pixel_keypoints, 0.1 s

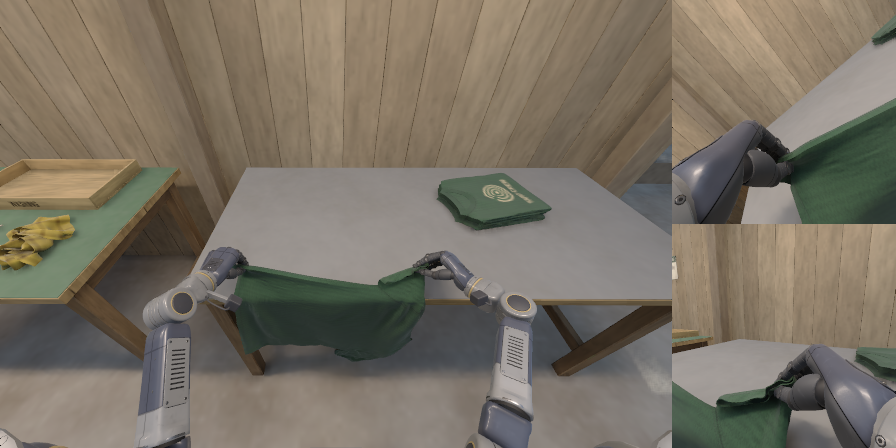R 235 125 714, -71 21 68, 0 -95 30, 0, tips 15 42 125, 21 52 126, 3 50 127, -12 47 122, -28 49 109. L -262 123 705, 9 32 94, -16 94 -30, 0, tips 16 -43 124, 22 -53 126, 6 -49 127, -12 -47 122, -28 -48 109. Base. Head 0 42. Camera 655, 0 -74 -67

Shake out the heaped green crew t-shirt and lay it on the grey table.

R618544540577557537576547536t505539478i497479489m502486492r500501500l500501500 L387539545406557539408547538t504463479i497524489m499514493 B500500500
